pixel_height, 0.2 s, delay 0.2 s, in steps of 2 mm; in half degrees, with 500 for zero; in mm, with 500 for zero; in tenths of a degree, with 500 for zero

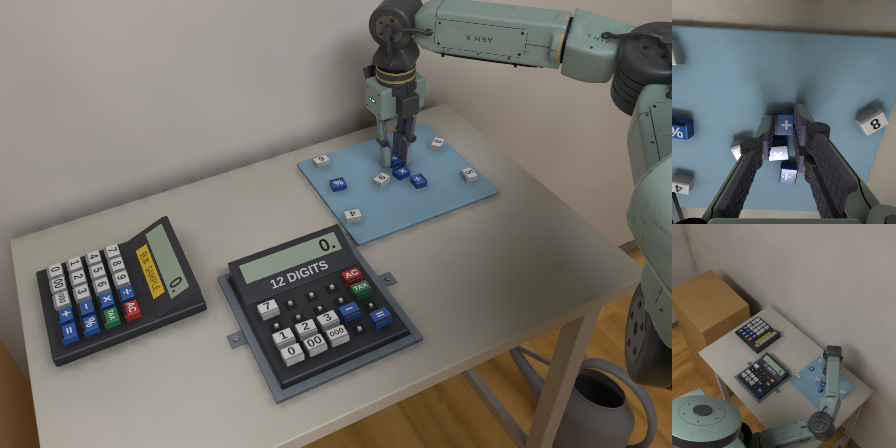R 73 658 910, 0 100 1, 88 0 48, 20. Base. Camera 1510, -3 67 74, 100 4 0

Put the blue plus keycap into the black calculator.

R392142441500494500494 B500500500
